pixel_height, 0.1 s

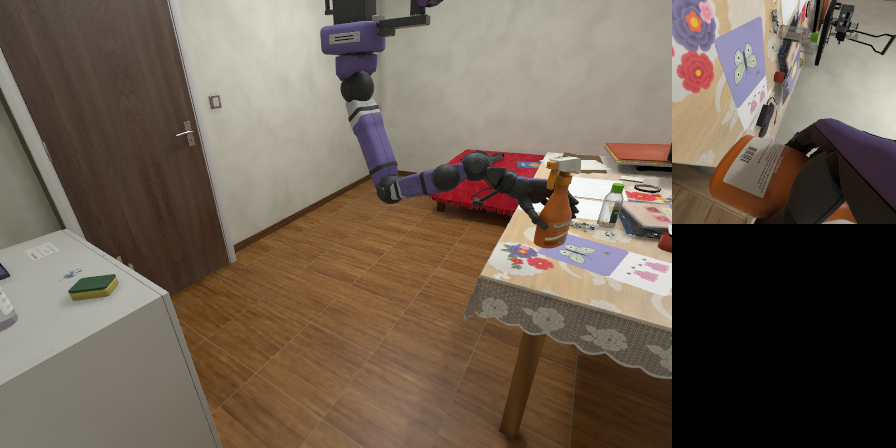R 529 372 735, 33 49 -80, 92 0 38, 74, tips 15 0 123, 22 90 122, 5 87 123, -13 84 119, -28 85 105. Base. Camera 562, -3 43 90, 100 6 0

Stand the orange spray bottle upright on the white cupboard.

R556219191500500500485t497514499i499485501m500498500r500501500l500501500 B500499492
